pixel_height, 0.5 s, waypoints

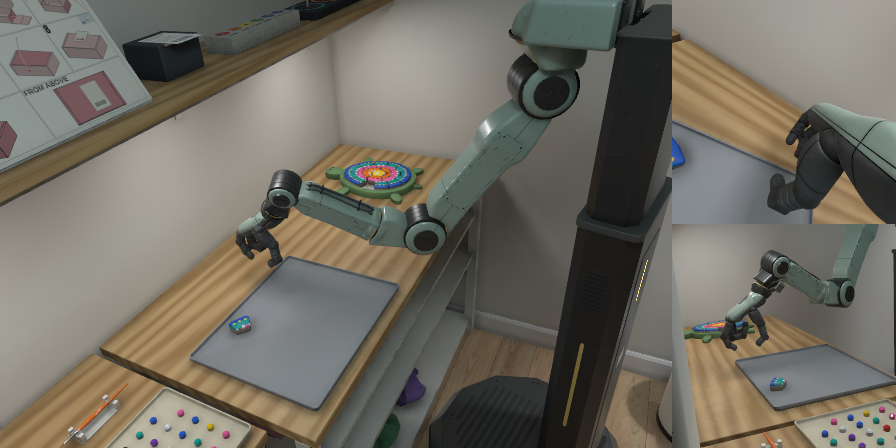R -268 804 1115, 4 100 -3, -79 5 61, 35, tips 20 19 135, 21 94 137, 7 52 89, -13 49 80. Base. Camera 893, -5 53 84, 100 9 0

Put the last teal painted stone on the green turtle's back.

R238308065507553506500t500500501i500500500m500500500r500500500 B500500500
